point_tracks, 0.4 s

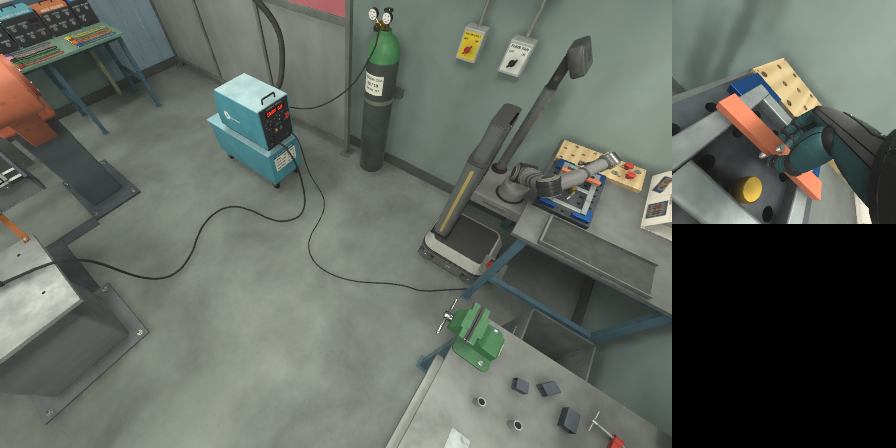R 1268 -250 1448, 1 57 82, 60 -66 45, 20, tips 13 24 104, 17 56 105, 3 56 106. Base. Camera 1325, -2 -56 -83
0: (597.7, 156.8, 1.349)
1: (579.4, 176.9, 1.439)
2: (581.0, 172.4, 1.457)
3: (0.013, 0.024, 0.104)
4: (0.017, 0.056, 0.105)
5: (0.003, 0.056, 0.106)
base: (0.000, 0.000, 0.000)

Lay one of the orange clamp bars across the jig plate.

0: (596.8, 157.7, 1.354)
1: (578.9, 176.8, 1.447)
2: (579.9, 174.0, 1.458)
3: (0.014, 0.041, 0.099)
4: (0.017, 0.046, 0.102)
5: (0.004, 0.049, 0.103)
